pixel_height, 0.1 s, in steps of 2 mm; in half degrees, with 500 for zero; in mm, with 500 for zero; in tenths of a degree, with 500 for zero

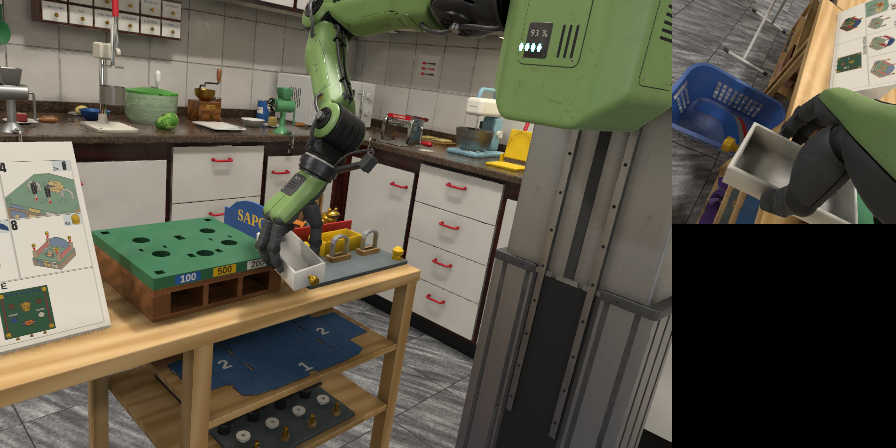R -33 304 822, 14 98 14, -81 19 -56, 52, tips 15 13 124, 24 79 125, 6 80 125, -10 43 55. Base. Camera 1225, 3 28 96, 99 -12 0

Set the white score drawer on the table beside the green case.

R286256459500506506485t503537490i498479496m499481495r500500500 B500500500
